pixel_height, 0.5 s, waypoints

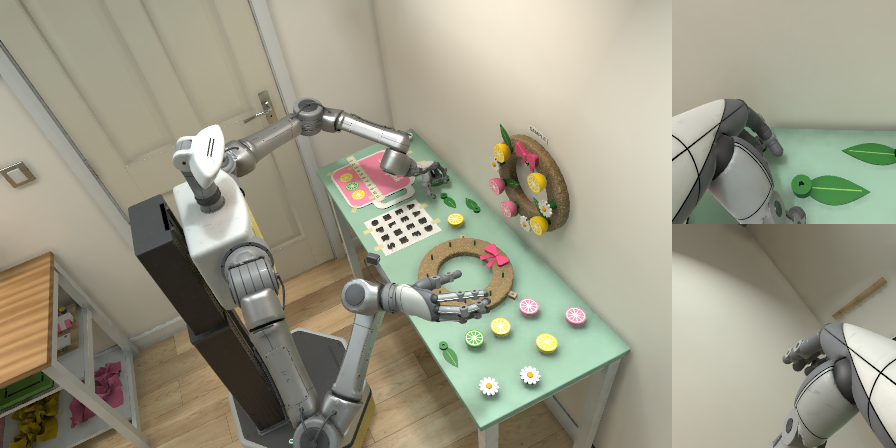R 84 876 652, 96 8 28, 29 -36 -88, 104, tips 9 -10 133, 25 112 135, 7 113 135, -11 113 131. L 101 1272 1378, 33 92 -22, -63 3 -78, 39, tips 12 -11 131, 16 -86 127, 6 -47 80, -11 -44 72. Base. Camera 1301, -15 70 70, 98 21 0

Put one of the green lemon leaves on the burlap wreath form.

R467283425500500500500 L440190022500500500482t501488494i501514494m500500499r500500500 B500500500
